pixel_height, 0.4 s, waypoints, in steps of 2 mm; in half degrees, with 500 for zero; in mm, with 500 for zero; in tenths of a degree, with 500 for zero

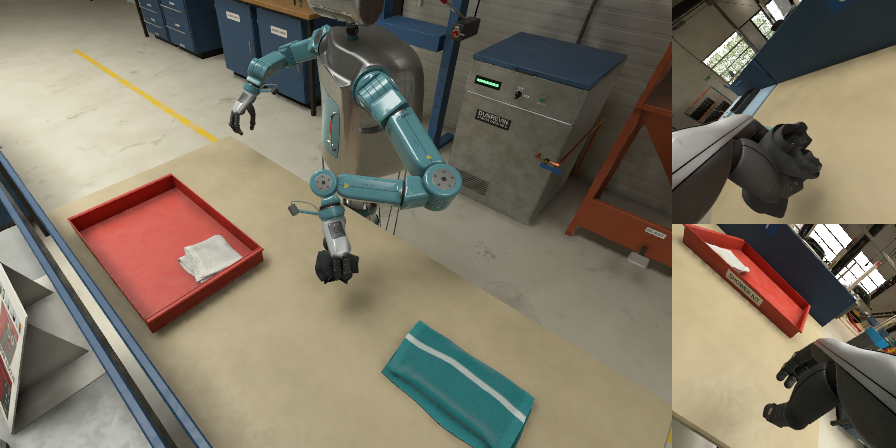R -344 723 1345, 0 100 0, -74 0 -67, 35, tips 15 22 124, 21 72 126, 4 72 125. L 9 730 628, 6 99 -12, -35 14 93, 14, tips 15 -26 125, 21 -56 126, 4 -55 126. Base. Camera 1675, 0 67 74, 100 -1 0

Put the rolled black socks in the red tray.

R245128476500500500501t500500500i500500500m500500500 L295266481504532502486t500496499i500503499m499503499 B500500500
